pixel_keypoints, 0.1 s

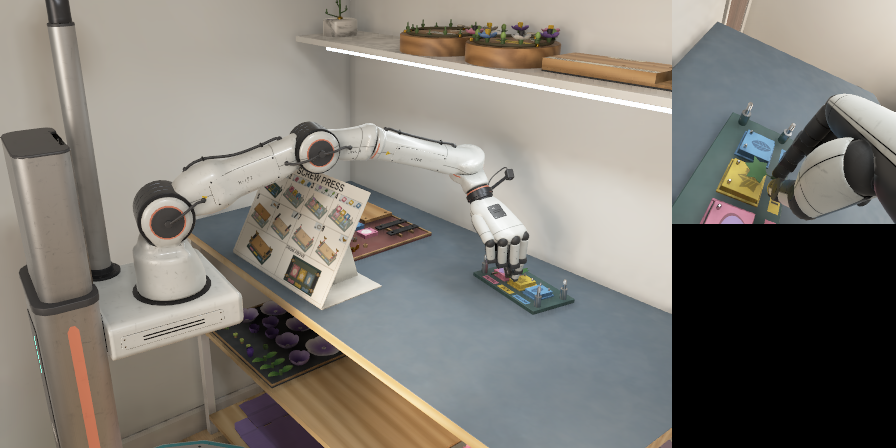R 432 119 1640, 17 91 37, 35 30 -89, 0, tips 21 56 176, 23 76 178, 9 64 89, -14 61 79, -31 60 72. Base. Camera 799, -1 -92 -38

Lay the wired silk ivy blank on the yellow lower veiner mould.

R669505501670569501675573501t501509497i501491497m500500500r500500500l501500500 B500500500
